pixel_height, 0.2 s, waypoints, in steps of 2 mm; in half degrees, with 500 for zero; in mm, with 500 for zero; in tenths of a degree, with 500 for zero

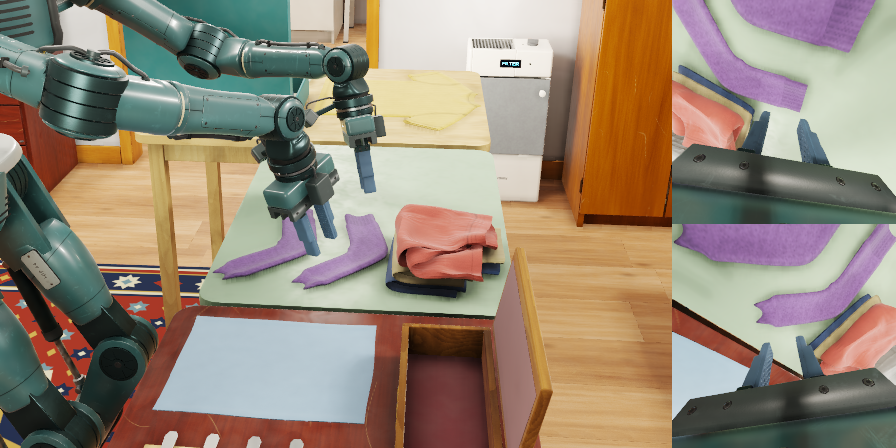R -24 590 1185, 27 95 12, 57 -26 78, 33. L 53 600 1420, 18 96 -22, -9 24 97, 39. Base. Camera 1414, 0 43 90, 100 0 0

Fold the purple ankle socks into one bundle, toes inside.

R313246403498511514500 L362191398509501512500
